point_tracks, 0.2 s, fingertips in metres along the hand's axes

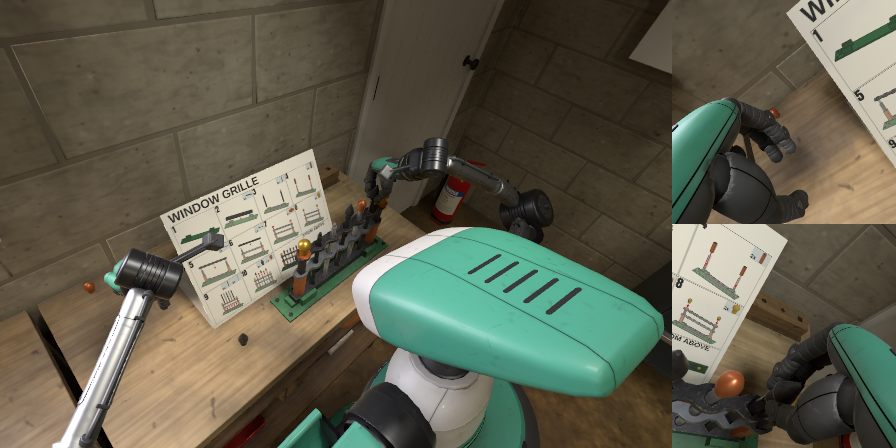R 98 -73 895, -17 65 74, -49 -70 51, 5, tips 16 35 124, 24 56 125, 6 55 125, -9 40 60, -20 38 57. L -330 129 652, -14 68 72, 70 58 -41, 35, tips 15 -22 124, 24 -72 125, 6 -72 125, -10 -40 66, -22 -39 59. Base. Camera 815, 15 -69 -71
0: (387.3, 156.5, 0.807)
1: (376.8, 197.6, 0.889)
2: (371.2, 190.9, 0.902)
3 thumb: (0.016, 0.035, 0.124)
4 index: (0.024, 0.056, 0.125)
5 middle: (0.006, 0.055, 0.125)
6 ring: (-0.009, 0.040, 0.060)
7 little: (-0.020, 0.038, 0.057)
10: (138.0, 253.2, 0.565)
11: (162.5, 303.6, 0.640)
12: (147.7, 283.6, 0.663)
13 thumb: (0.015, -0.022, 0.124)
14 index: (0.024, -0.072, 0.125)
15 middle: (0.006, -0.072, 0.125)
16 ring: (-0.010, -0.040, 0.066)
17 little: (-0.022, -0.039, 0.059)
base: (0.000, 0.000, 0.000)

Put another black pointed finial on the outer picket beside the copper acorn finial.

0: (387.1, 157.9, 0.809)
1: (376.0, 198.0, 0.892)
2: (371.7, 192.8, 0.902)
3 thumb: (0.017, 0.055, 0.117)
4 index: (0.022, 0.047, 0.122)
5 middle: (0.005, 0.045, 0.120)
6 ring: (-0.010, 0.040, 0.059)
10: (137.9, 253.2, 0.565)
11: (162.4, 303.6, 0.640)
12: (147.6, 283.6, 0.663)
13 thumb: (0.016, -0.022, 0.124)
15 middle: (0.005, -0.072, 0.125)
16 ring: (-0.010, -0.040, 0.065)
17 little: (-0.021, -0.039, 0.059)
